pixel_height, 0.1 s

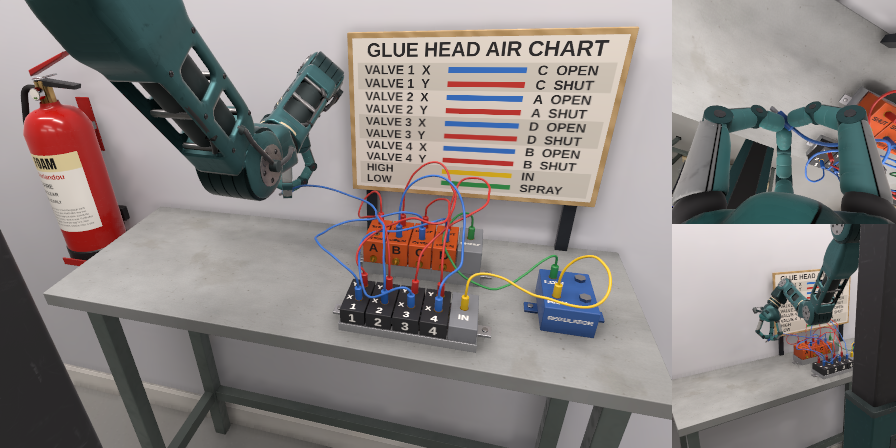R -117 380 823, -7 100 3, 92 8 -39, 8, tips 0 -9 131, 12 7 136, -12 7 136. Base. Camera 534, -3 48 87, 100 5 0

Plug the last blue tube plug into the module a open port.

R307179183503504471492t500501500i492495494m509495493 B500500500
